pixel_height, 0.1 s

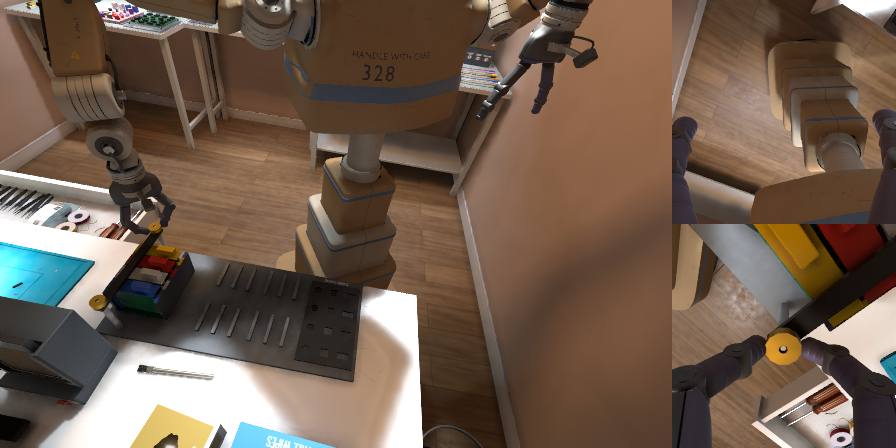R -367 569 492, 1 100 0, -77 1 -63, 22, tips 0 -20 146, 0 19 147. L 381 251 588, 0 100 0, -93 0 -38, 126, tips 0 75 146, 0 -74 147. Base. Camera 689, 8 72 69, 99 -11 0

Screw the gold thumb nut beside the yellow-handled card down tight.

R153224121500448500507t500496499i500504499 L510109438 B500500500
